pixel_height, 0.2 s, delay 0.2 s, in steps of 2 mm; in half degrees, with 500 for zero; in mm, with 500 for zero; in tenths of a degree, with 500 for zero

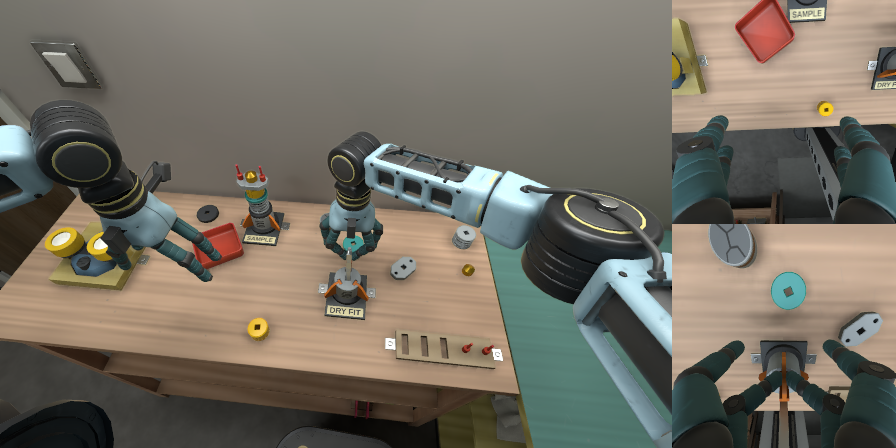R 30 545 356, -1 99 -11, 100 0 -8, 81, tips 18 -49 131, 19 48 131, -19 8 128, -19 -8 128. L -260 422 256, 0 100 0, 99 0 -15, 112, tips 19 66 131, 19 -66 131, -19 -66 131, -19 66 131. Base. Camera 1481, 0 79 61, 100 0 0

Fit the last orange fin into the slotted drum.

R349248466500500500501t500500500i500500500m500484492r500516491 L169258529500500500500 B500500500
